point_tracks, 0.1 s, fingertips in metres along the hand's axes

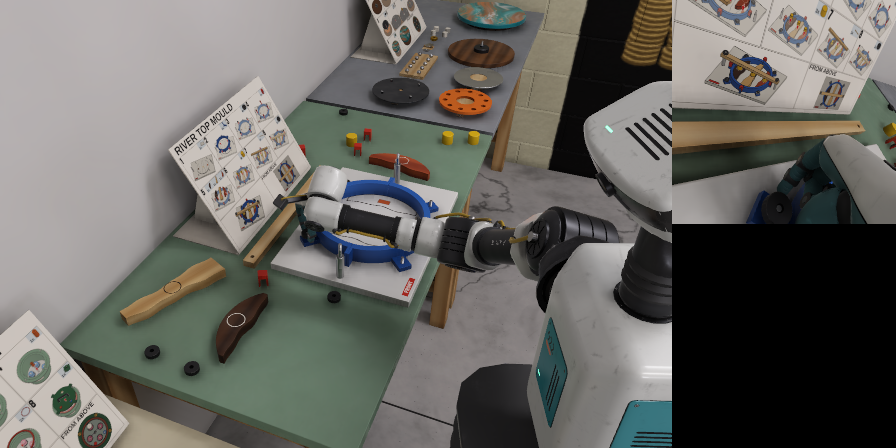R -68 19 1471, 1 79 61, -38 -56 73, 18, tips 16 24 124, 16 69 126, 6 45 69, -10 41 62, -22 40 56. Base. Camera 970, -1 -79 -61
0: (304.6, 189.7, 1.397)
1: (309.5, 235.3, 1.457)
2: (304.0, 226.2, 1.485)
3 thumb: (0.016, 0.024, 0.124)
4 index: (0.016, 0.069, 0.126)
5 middle: (0.006, 0.045, 0.069)
6 ring: (-0.010, 0.041, 0.062)
7 little: (-0.022, 0.040, 0.056)
base: (0.000, 0.000, 0.000)

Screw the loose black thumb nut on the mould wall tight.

0: (304.6, 189.7, 1.398)
1: (309.1, 234.5, 1.460)
2: (304.5, 226.9, 1.483)
3 thumb: (-0.001, 0.030, 0.124)
4 index: (0.032, 0.063, 0.126)
5 middle: (0.006, 0.045, 0.068)
6 ring: (-0.010, 0.041, 0.061)
7 little: (-0.021, 0.040, 0.056)
